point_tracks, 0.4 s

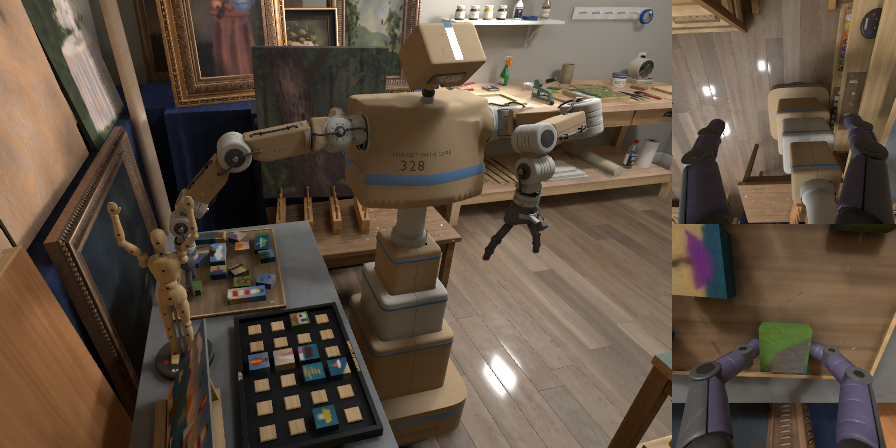R -459 201 1374, -2 87 50, 21 49 -84, 45, tips 0 -31 146, 0 31 147. L 464 74 1130, -2 86 51, -97 11 -23, 126, tips 0 75 146, 0 -74 147. Base. Camera 1648, 2 -86 -50
0: (186.1, 254.7, 1.314)
1: (192.6, 279.5, 1.402)
2: (191.1, 292.1, 1.347)
3: (0.000, -0.031, 0.146)
4: (0.000, 0.031, 0.147)
10: (521.9, 211.0, 1.069)
11: (486.5, 254.5, 1.114)
12: (535.0, 247.4, 1.146)
13: (0.000, 0.075, 0.146)
14: (0.000, -0.074, 0.147)
base: (0.000, 0.000, 0.000)

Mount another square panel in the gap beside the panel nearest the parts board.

0: (187.6, 247.1, 1.293)
1: (193.5, 274.2, 1.374)
2: (193.2, 283.7, 1.332)
3: (0.000, -0.021, 0.144)
4: (0.000, 0.017, 0.144)
10: (521.9, 211.1, 1.069)
11: (486.5, 254.5, 1.113)
12: (535.0, 247.4, 1.146)
